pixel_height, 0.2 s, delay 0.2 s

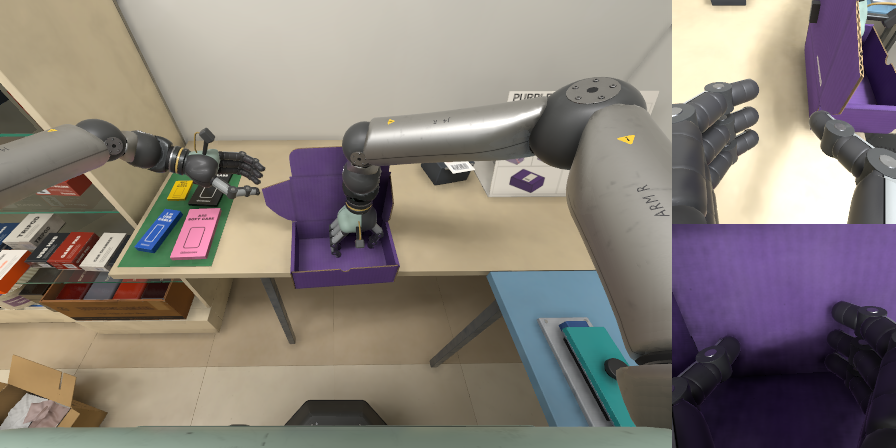R 49 576 411, -1 100 -2, -100 -1 -8, 69, tips 0 -44 145, 23 44 147, 0 42 146, -23 41 146. L -197 430 494, 90 43 6, 7 1 -100, 40, tips 0 29 145, 23 -28 146, 0 -28 146, -23 -28 147. Base. Head 0 50. Camera 594, 0 77 64, 100 0 0

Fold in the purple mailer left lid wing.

R354246007499501499505t500499501i500499501m500504501r500505502 L270190163500499500503t500502500i500498500m500499500r500498500 B500500500
